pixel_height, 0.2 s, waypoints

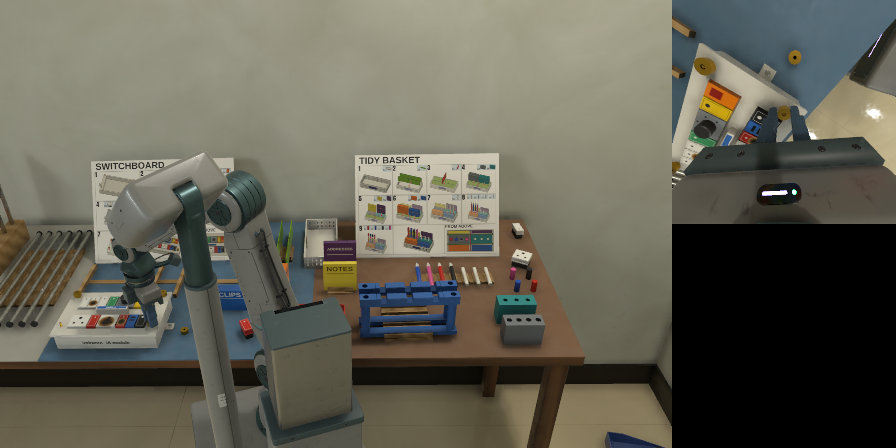R -478 992 1142, 0 100 0, 62 1 -79, 18. Base. Camera 1064, -1 54 84, 100 2 0

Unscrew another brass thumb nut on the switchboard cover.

R150318072499435499482 B500500500
